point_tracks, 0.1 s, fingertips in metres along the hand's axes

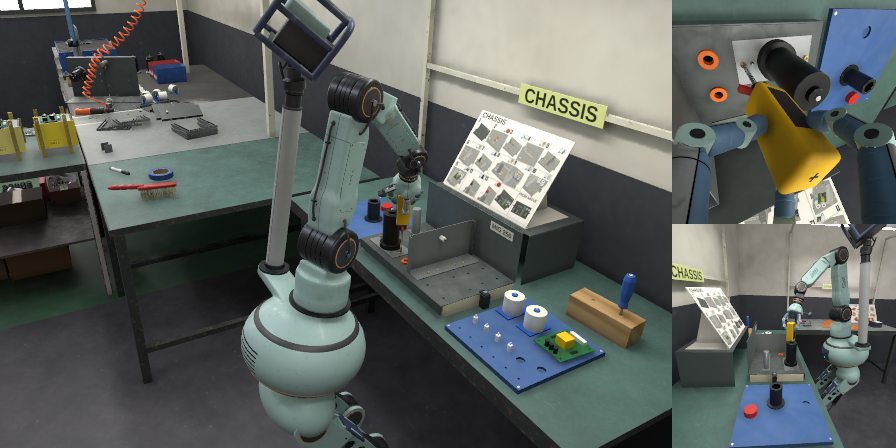R 219 -61 1772, 1 56 83, 5 -83 56, 40, tips 0 -24 145, 26 16 146, -24 15 145. Base. Camera 961, 0 -89 -45
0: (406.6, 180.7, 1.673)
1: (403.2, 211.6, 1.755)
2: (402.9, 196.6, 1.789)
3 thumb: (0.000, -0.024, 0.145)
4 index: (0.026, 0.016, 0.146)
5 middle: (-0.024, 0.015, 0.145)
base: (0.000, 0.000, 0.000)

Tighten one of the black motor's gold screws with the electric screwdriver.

0: (406.4, 182.9, 1.676)
1: (403.1, 211.6, 1.763)
2: (402.8, 200.4, 1.788)
3 thumb: (0.001, 0.006, 0.128)
4 index: (-0.026, -0.009, 0.100)
5 middle: (0.025, -0.008, 0.100)
